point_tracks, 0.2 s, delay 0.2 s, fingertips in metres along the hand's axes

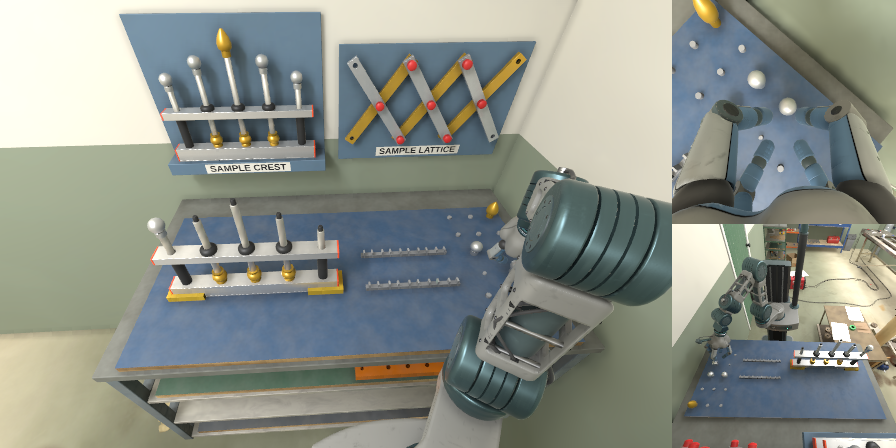R 451 81 748, 31 46 83, 4 87 -49, 46, tips 0 -33 157, 33 0 157, 0 32 157, -32 0 157. Base. Head -4 43. Camera 683, 0 -73 -68
0: (528.1, 235.2, 0.648)
1: (512.7, 243.9, 0.765)
2: (521.8, 268.4, 0.732)
3 thumb: (0.000, -0.033, 0.157)
4 index: (0.033, 0.000, 0.157)
5 middle: (0.000, 0.032, 0.157)
6 ring: (-0.032, 0.000, 0.157)
base: (0.000, 0.000, 0.000)
head: (-0.065, 0.749)

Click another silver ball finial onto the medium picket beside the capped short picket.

0: (530.3, 238.8, 0.666)
1: (516.0, 246.3, 0.782)
2: (524.3, 270.8, 0.750)
4 index: (0.033, 0.000, 0.158)
5 middle: (0.000, 0.033, 0.157)
6 ring: (-0.033, 0.000, 0.157)
